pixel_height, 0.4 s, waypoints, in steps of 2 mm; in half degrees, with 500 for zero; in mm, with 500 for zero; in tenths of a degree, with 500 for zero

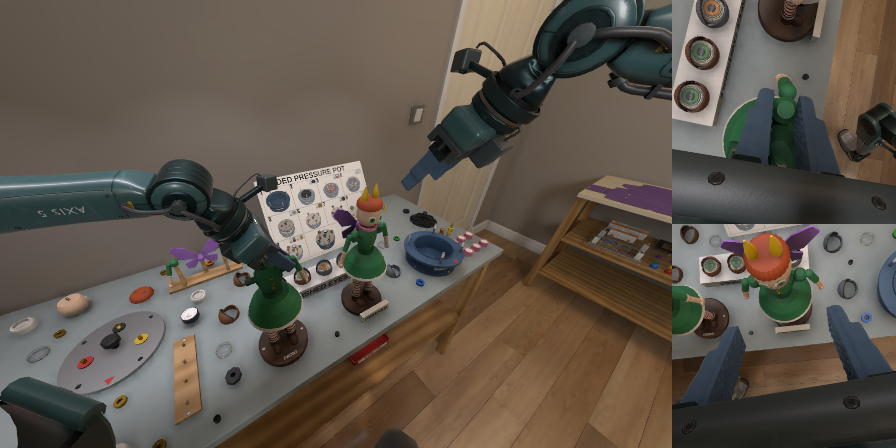R 146 134 355, -35 81 47, 80 0 60, 65. L -97 293 324, 46 84 29, 52 1 -85, 17. Base. Camera 1287, 0 54 84, 100 0 0

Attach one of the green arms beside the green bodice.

L285261495500500500483 B500500500
